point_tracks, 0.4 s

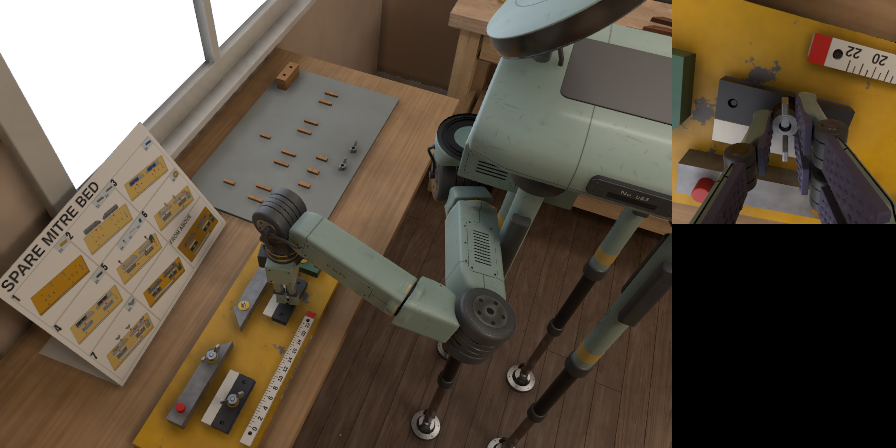R -94 135 1091, -1 61 79, -16 78 -60, 15. Base. Camera 1007, 1 -61 -79
0: (283.9, 257.0, 0.996)
1: (289.9, 283.2, 1.102)
2: (286.1, 298.3, 1.081)
base: (0.000, 0.000, 0.000)

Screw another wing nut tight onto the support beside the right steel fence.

0: (283.8, 257.3, 0.997)
1: (291.1, 278.4, 1.110)
2: (284.8, 303.9, 1.074)
